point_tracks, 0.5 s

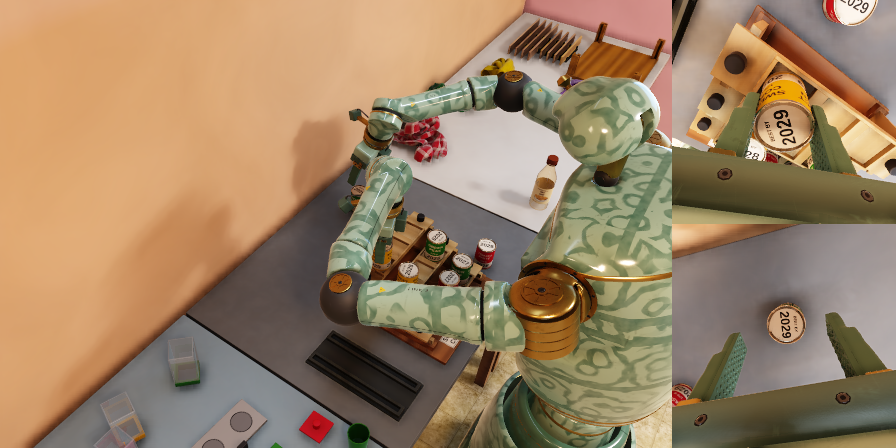R 66 -134 1596, -25 56 79, 58 -56 59, 72. L 101 56 1356, -2 72 70, 23 -68 70, 44. Base. Camera 1142, 2 -72 -70
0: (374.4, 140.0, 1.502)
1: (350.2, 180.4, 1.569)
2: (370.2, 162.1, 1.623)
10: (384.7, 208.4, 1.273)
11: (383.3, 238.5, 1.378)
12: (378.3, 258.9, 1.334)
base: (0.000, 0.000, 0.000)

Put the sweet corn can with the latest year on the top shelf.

0: (374.4, 140.0, 1.502)
1: (350.1, 180.4, 1.569)
2: (370.2, 162.2, 1.624)
10: (384.3, 208.9, 1.274)
11: (383.4, 237.2, 1.384)
12: (377.5, 261.2, 1.331)
